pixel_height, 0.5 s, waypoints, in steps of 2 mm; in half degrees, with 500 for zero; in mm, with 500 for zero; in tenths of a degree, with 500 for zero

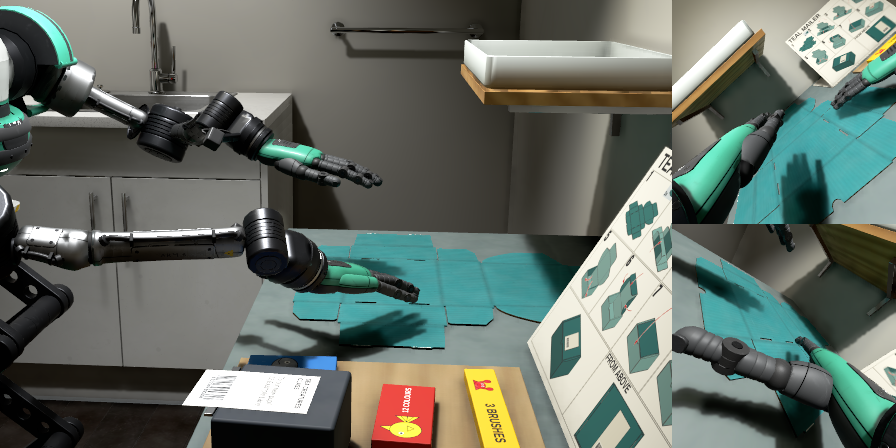R 23 447 1086, 20 96 17, 73 -26 63, 96, tips 122 1 32, 27 143 97, 5 154 102, -18 145 97, -40 121 88. L -26 340 1320, 35 94 -6, -91 35 21, 30, tips 55 -104 75, 27 -143 97, 5 -153 102, -17 -144 98, -39 -121 88. Base. Camera 1245, 0 26 97, 100 -1 0

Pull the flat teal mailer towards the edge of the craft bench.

R354348387500500500500t500500500i500500500m500500500r500500501l500502498 L346277403499502496500t500500500i500500500m500500500r500500500l500498497 B500500500
